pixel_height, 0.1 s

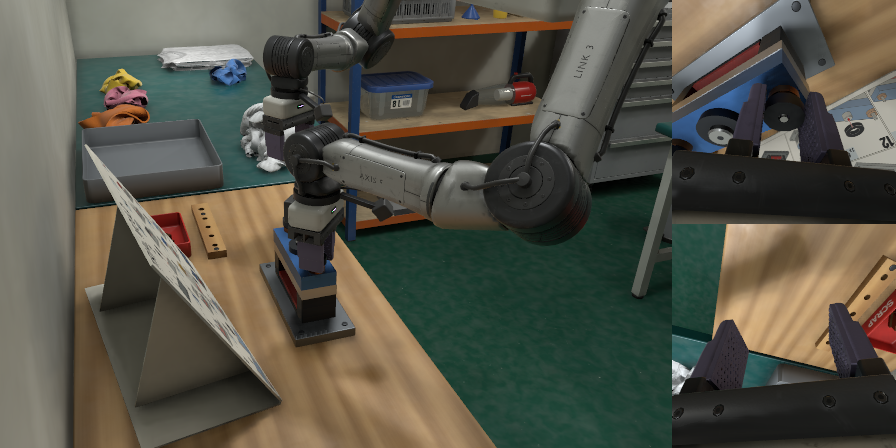R -82 444 1184, 0 100 0, -62 0 -78, 70. L -22 506 867, 0 100 0, -37 0 -93, 30. Base. Camera 633, 1 46 89, 100 -2 0

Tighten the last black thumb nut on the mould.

R289146189 L316256128500557500489
